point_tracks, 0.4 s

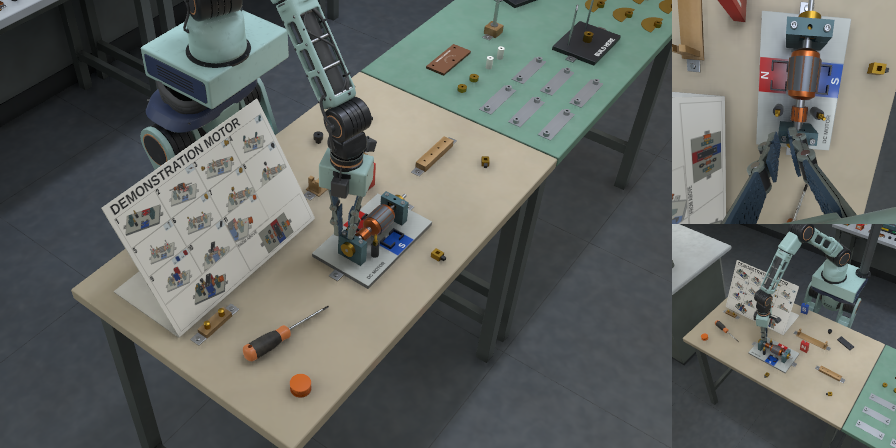R 19 6 1711, -1 70 71, 95 23 -21, 16. Base. Camera 1301, 0 -71 -71
0: (345.1, 183.0, 1.626)
1: (335.8, 223.9, 1.715)
2: (352.3, 227.8, 1.707)
base: (0.000, 0.000, 0.000)

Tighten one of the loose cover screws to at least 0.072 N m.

0: (344.7, 183.7, 1.627)
1: (336.1, 229.1, 1.707)
2: (351.8, 224.2, 1.718)
